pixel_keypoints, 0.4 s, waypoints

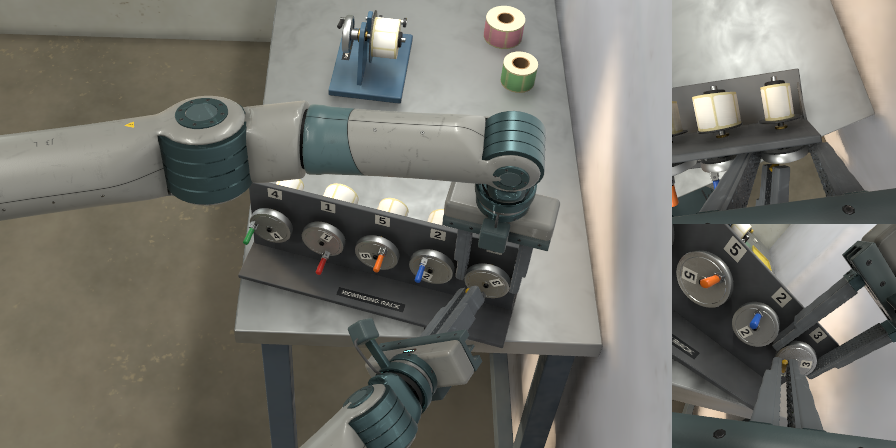R 171 97 1330, 48 -48 73, 75 -20 -63, 8. L 199 66 1342, 2 56 83, 95 24 -19, 60. Camera 2028, 0 -63 -78

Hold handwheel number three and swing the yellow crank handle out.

R599721501632642500644639503 L661497499678586499625565498
